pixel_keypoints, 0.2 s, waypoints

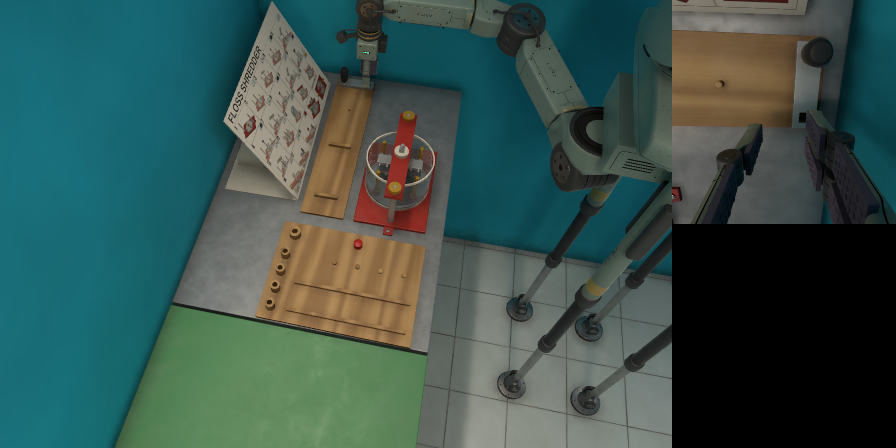R 87 -413 1599, 2 50 86, 18 -85 49, 39. Base. Camera 2009, 0 -54 -84

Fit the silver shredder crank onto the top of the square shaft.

R526225518523284518527262517 B500500500
